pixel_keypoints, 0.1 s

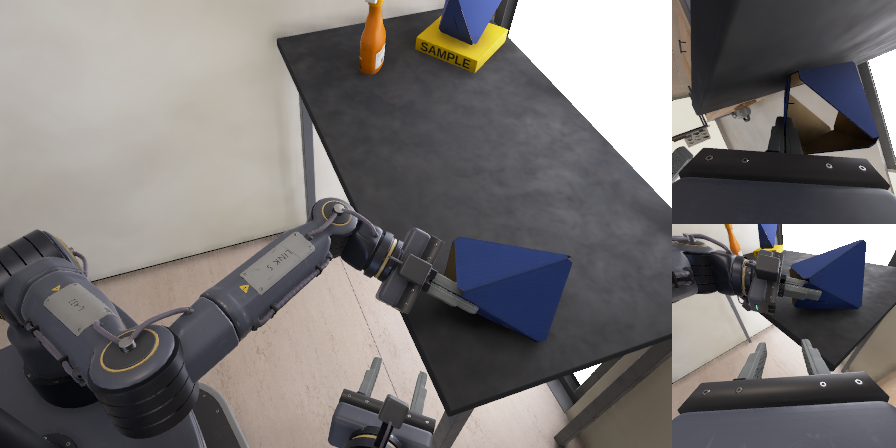R 80 198 684, 30 -41 86, 94 26 -20, 50. L 188 111 739, 88 47 -3, 47 -87 15, 1. Base. Camera 1483, 0 -62 -78

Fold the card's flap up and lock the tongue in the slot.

R539832500535712500586737500 L557559505634610504630626505 B500500500
